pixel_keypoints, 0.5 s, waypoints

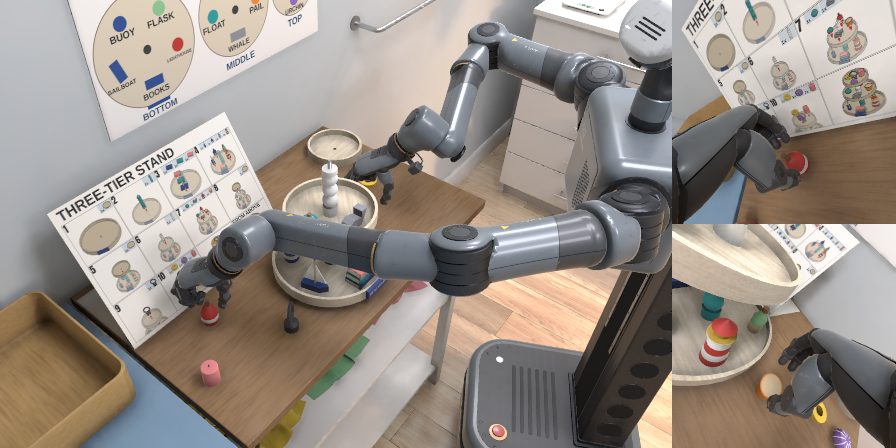R 76 -61 1393, 0 73 68, -98 -14 16, 49, tips 17 14 124, 26 79 125, 6 80 124, -13 40 67. L -249 146 1183, 0 73 68, 98 14 -16, 43, tips 17 -17 124, 26 -76 125, 6 -76 125, -13 -40 67. Base. Camera 970, 0 -74 -68

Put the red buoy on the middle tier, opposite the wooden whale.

R534395500549461500517455500t500500500i500500500r500500500 L364565521387631520360624519t500500500i500501500m500499500r500500500 B500500500
